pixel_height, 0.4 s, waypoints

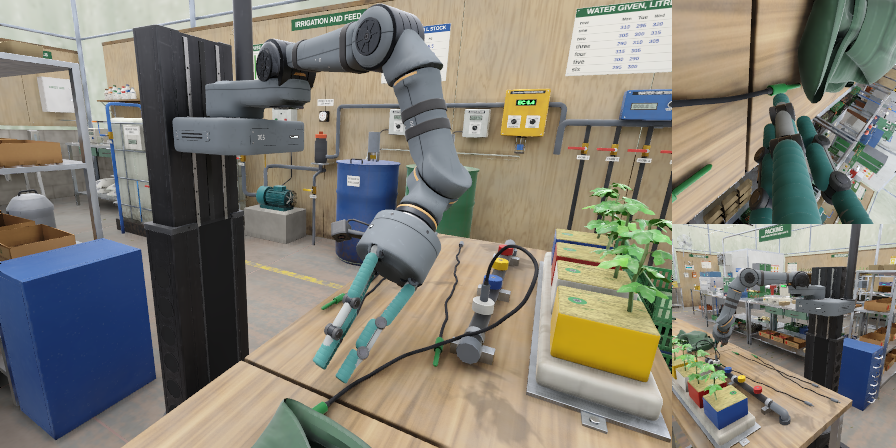R 2 269 380, -52 67 -54, 39 -37 -84, 25. Base. Camera 320, 1 25 97, 100 -2 0

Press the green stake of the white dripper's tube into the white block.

R323396021500499499501 B500500500
